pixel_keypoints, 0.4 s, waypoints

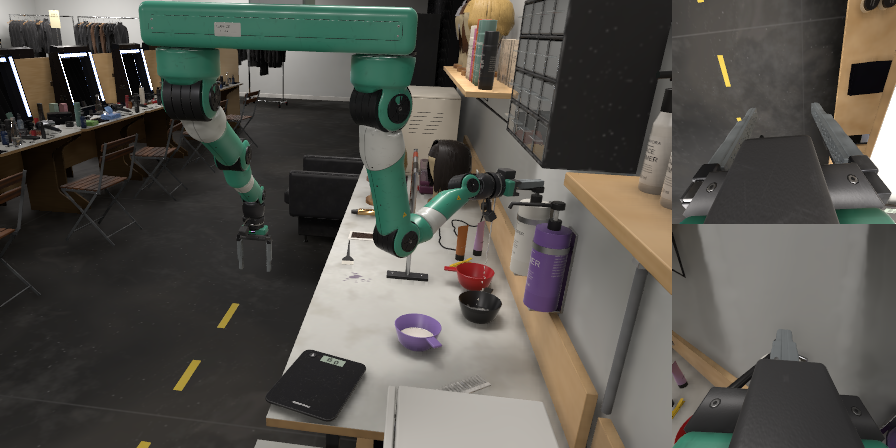R 538 -109 1397, 91 -7 41, 41 33 -85, 0. L -261 137 1695, -3 94 35, 99 8 -12, 80. Base. Camera 782, 3 -94 -35

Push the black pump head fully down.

R665444501695441505702445500 L418510499 B500500500
